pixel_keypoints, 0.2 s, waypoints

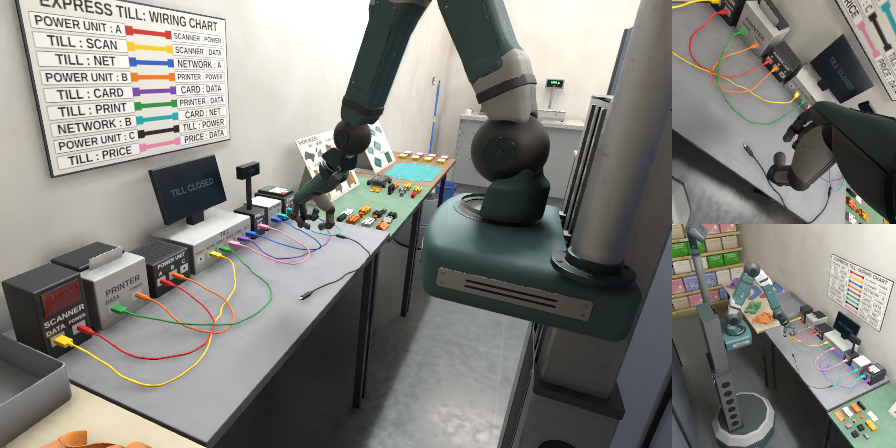R -46 15 938, 14 92 38, -89 -5 45, 10, tips 17 29 106, 18 65 108, 7 43 74. Base. Camera 1343, 5 -93 -36

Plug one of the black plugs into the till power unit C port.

R472460533483533535474531532t500501500i500500500m500500500 B500500500
